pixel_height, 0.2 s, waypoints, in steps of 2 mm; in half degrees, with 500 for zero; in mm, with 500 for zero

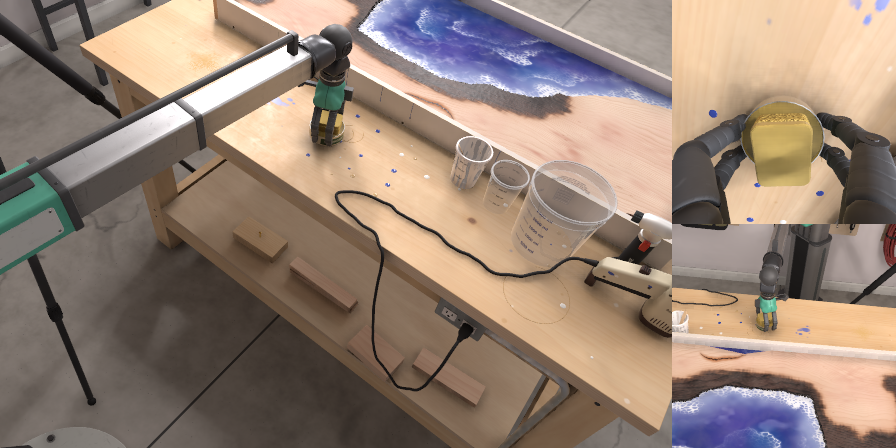R 58 929 1031, 0 100 0, 26 0 97, 72, tips 19 -45 146, 18 43 146, -18 42 146, -18 -46 147. Camera 1870, 7 79 61, 100 -9 0

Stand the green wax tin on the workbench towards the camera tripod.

R326122479500500500485t500515498i500475496m500475496r500529495
